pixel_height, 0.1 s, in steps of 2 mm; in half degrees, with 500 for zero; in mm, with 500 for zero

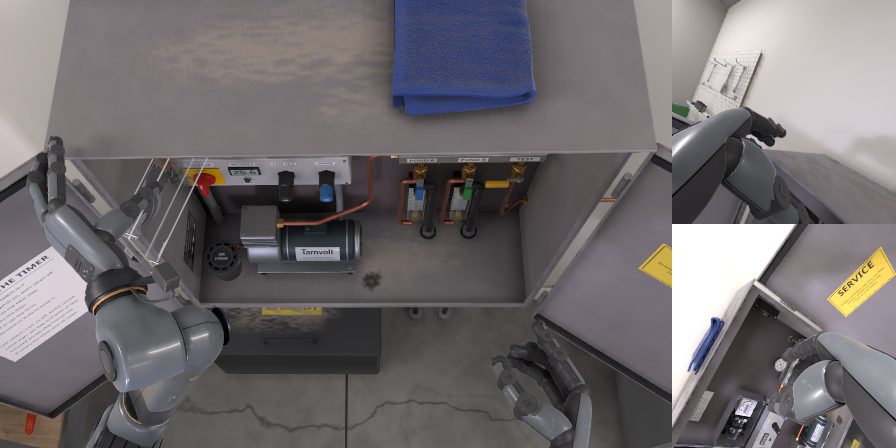R 143 845 162, -69 12 72, 70 36 61, 38, tips 23 38 123, 29 106 124, 6 78 124, -15 79 123. L -314 775 377, 10 31 94, 88 41 -23, 96, tips 17 13 122, 29 -106 124, 6 -107 125, -18 -107 121. Camera 2251, -5 93 37, 100 6 0

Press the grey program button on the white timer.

R507364703500500500484t502510498m500486496r501485497 L103171738
